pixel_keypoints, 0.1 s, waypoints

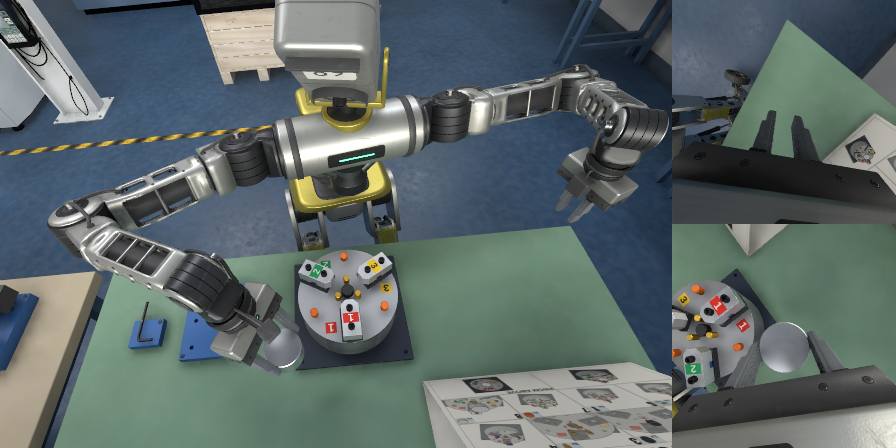R -91 209 575, 43 64 64, -33 77 -54, 64. L 477 -27 698, 6 58 81, 41 73 -55, 23. Base. Camera 757, -6 -58 -81

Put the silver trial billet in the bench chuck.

R415612505464627507452692514 L763416500738490499722468500 B500500500
